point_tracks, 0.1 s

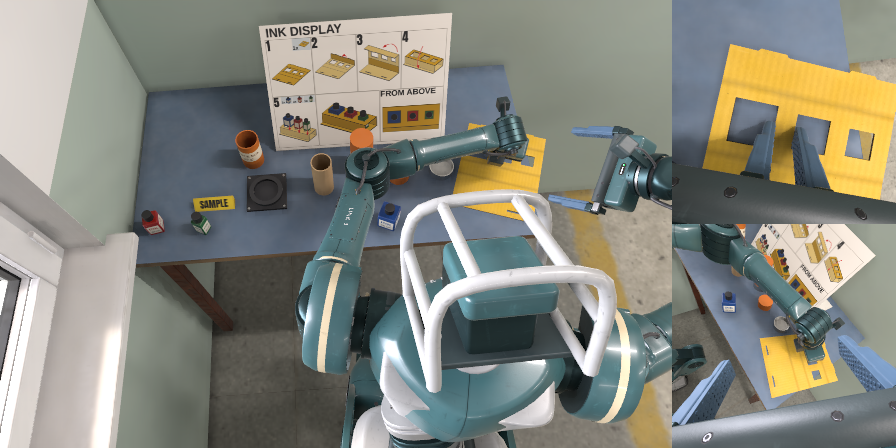R 399 -99 888, -51 -21 84, 31 -95 -5, 110. L 382 -172 1259, 15 6 99, 96 25 -16, 20. Base. Camera 1094, -4 -43 -90
0: (638.2, 173.9, 0.787)
1: (555.8, 201.2, 0.891)
2: (581.0, 128.6, 0.885)
10: (500.8, 141.7, 1.141)
11: (500.9, 154.0, 1.256)
12: (484.4, 150.2, 1.262)
base: (0.000, 0.000, 0.000)

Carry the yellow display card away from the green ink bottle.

0: (638.3, 173.9, 0.787)
1: (555.8, 201.2, 0.891)
2: (581.0, 128.5, 0.885)
10: (500.8, 141.6, 1.141)
11: (505.5, 155.0, 1.254)
12: (479.9, 149.2, 1.264)
